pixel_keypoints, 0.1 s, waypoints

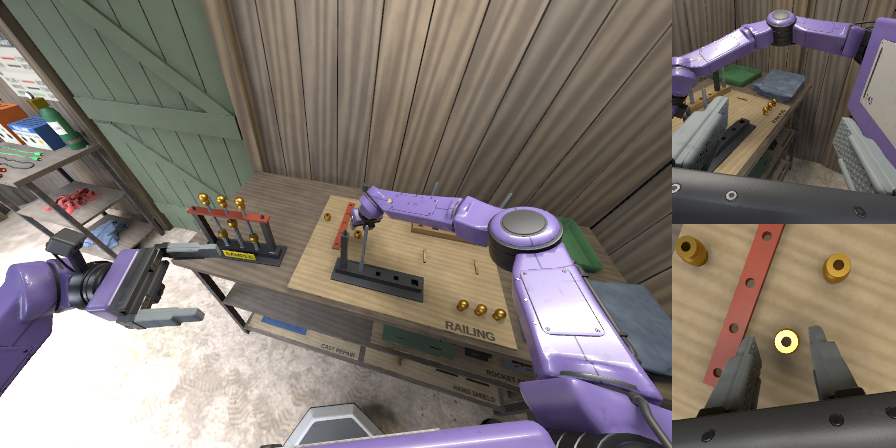R 88 3 828, -11 31 95, 97 -18 17, 44. L -206 86 346, 99 -2 12, 9 77 -63, 94. Base. Head -5 46. Camera 683, 0 -70 -72

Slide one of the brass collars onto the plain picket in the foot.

R528496549513513543530508542 L281587499356638500376535501 B500500500 E496500
